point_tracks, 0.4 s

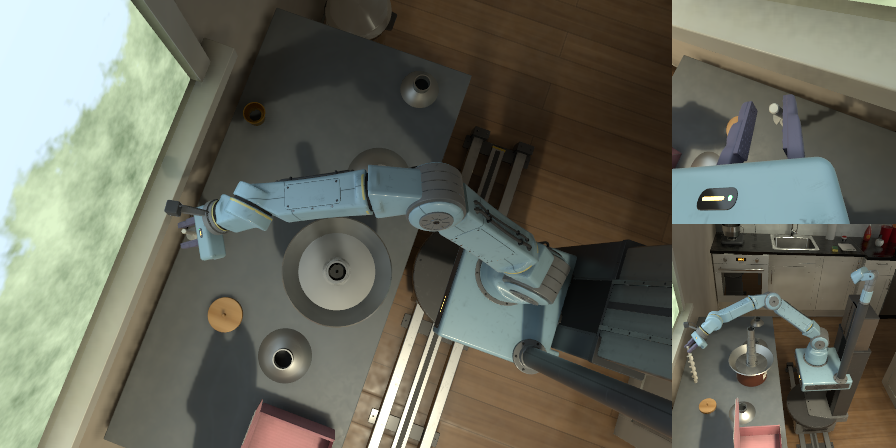R -312 7 925, -83 21 52, -18 -98 10, 31. Base. Camera 1950, 0 -10 -99
0: (224.5, 213.8, 0.862)
1: (185.8, 238.4, 0.922)
2: (182.2, 214.4, 0.927)
base: (0.000, 0.000, 0.000)

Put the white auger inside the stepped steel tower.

0: (224.7, 214.3, 0.866)
1: (186.1, 238.8, 0.926)
2: (182.5, 214.8, 0.931)
